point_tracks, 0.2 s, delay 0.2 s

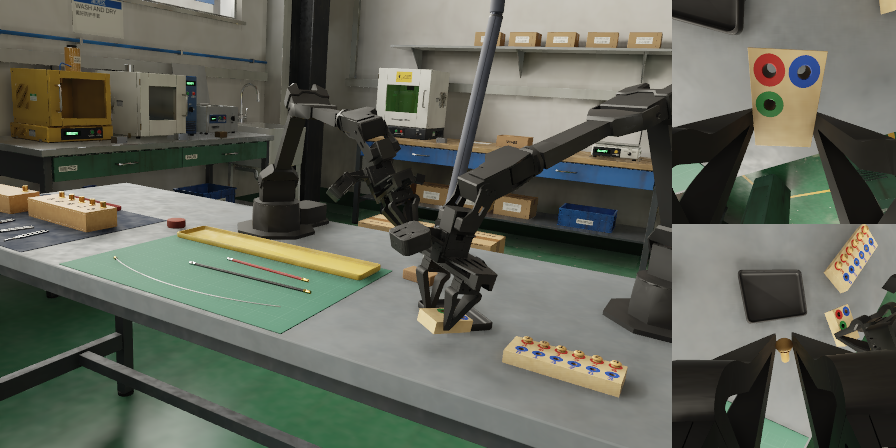R 132 18 1007, 35 93 -8, 16 -15 -98, 13. L 154 140 869, -22 94 25, 41 33 -85, 44. Camera 1201, 6 -97 -23
0: (385.7, 170.3, 1.017)
1: (407.6, 234.6, 1.023)
2: (413.0, 232.1, 0.990)
10: (458.7, 241.4, 0.838)
11: (448.9, 325.3, 0.841)
12: (425.1, 305.7, 0.896)

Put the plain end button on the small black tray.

0: (404.1, 179.0, 1.024)
1: (419.0, 244.7, 1.026)
2: (424.8, 243.2, 1.004)
10: (455.9, 245.2, 0.839)
11: (444.1, 327.7, 0.844)
12: (432.1, 312.1, 0.895)
